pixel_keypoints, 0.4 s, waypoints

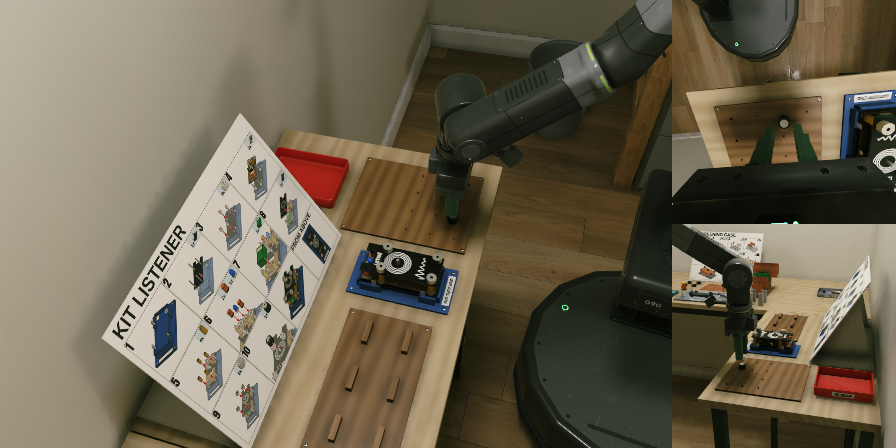R 207 -39 1223, 8 63 78, -32 75 -58, 27. Camera 995, -8 -62 -78

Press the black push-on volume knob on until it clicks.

R620399505619455505613484505
